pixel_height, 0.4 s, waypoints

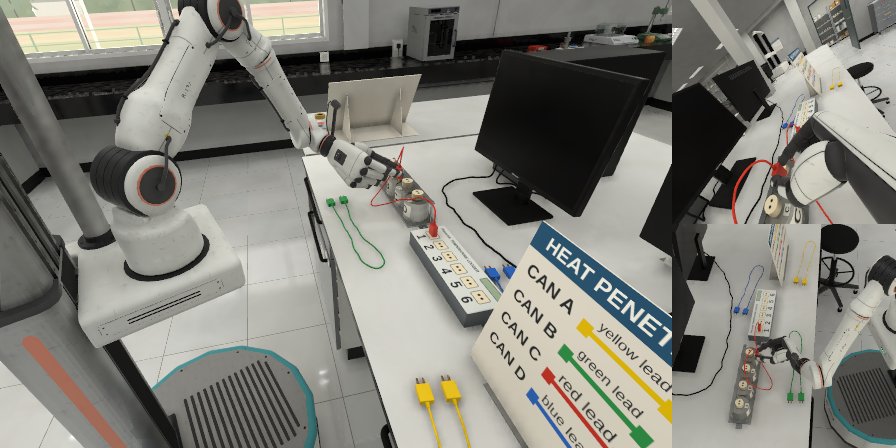R 152 440 927, 89 41 18, 18 5 -98, 8, tips 22 45 176, 22 86 178, 9 63 89, -14 61 80, -31 60 72. Camera 590, -2 56 83, 100 4 0

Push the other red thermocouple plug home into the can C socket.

R395168147500500500492t501514496i502487496m500500500r500500500l501500500
